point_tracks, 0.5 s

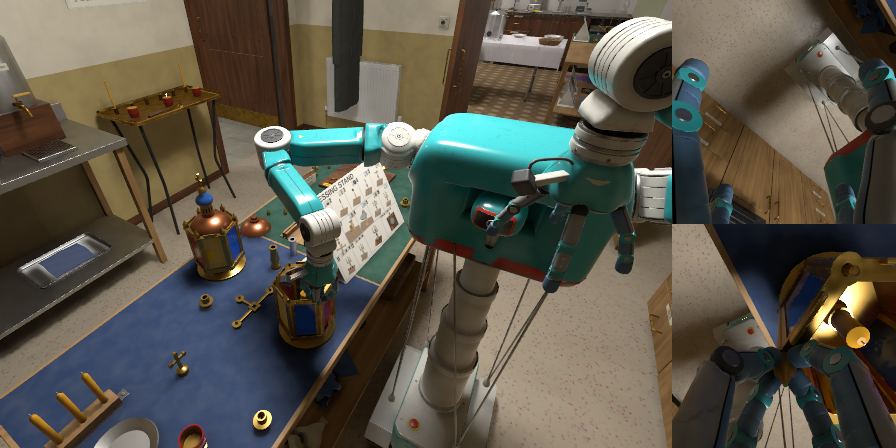R -40 179 850, -3 80 59, 17 -58 80, 9, tips 0 -11 122, 13 0 122, 0 11 122, -9 0 122. L 276 27 438, 1 80 60, -87 -29 39, 126, tips 0 73 123, 73 0 123, 0 -73 123, -73 0 123. Base. Camera 1645, -1 -80 -60
0: (318.9, 259.6, 0.778)
1: (317.5, 300.3, 0.838)
2: (319.9, 291.6, 0.861)
3: (0.000, -0.011, 0.122)
4: (0.013, 0.000, 0.122)
5: (0.000, 0.011, 0.122)
6: (-0.009, 0.000, 0.122)
10: (596.2, 158.2, 0.366)
11: (492.9, 227.8, 0.467)
12: (623.0, 264.0, 0.409)
13: (0.000, 0.073, 0.123)
14: (0.073, 0.000, 0.123)
15: (0.000, -0.073, 0.123)
16: (-0.073, 0.000, 0.123)
base: (0.000, 0.000, 0.000)

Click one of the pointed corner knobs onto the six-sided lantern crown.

0: (319.1, 259.1, 0.777)
1: (317.6, 300.8, 0.835)
2: (320.4, 290.4, 0.862)
3: (0.000, -0.015, 0.123)
4: (0.016, 0.000, 0.123)
5: (0.000, 0.014, 0.123)
6: (-0.013, 0.000, 0.122)
10: (596.4, 158.0, 0.365)
11: (493.0, 227.7, 0.466)
12: (623.3, 263.9, 0.409)
